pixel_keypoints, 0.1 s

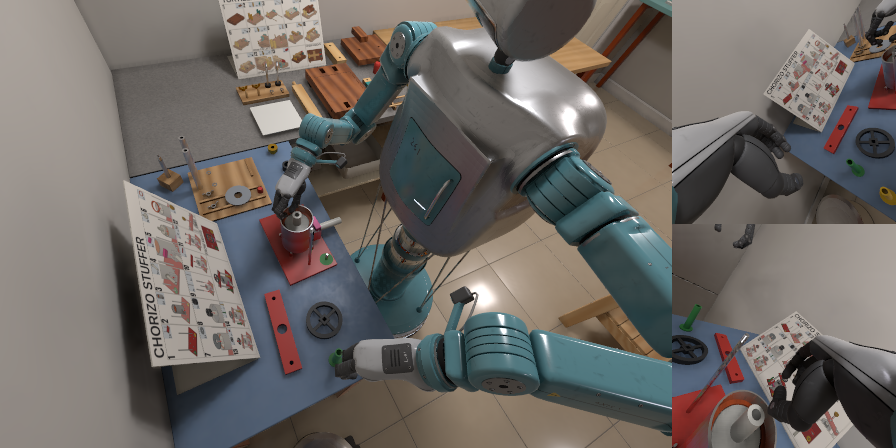R -125 -22 795, -22 79 58, -46 44 -77, 6, tips 18 32 107, 18 62 108, 7 44 73. L 53 229 504, -10 55 83, 99 6 8, 35, tips 15 -22 124, 21 -72 125, 4 -72 125. Base. Camera 840, 10 -55 -83

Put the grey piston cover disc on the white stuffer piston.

R455417488450478486446482493t500501500i500500500m500500500 L549687500547712500516710500t500500500m500501500 B500500500
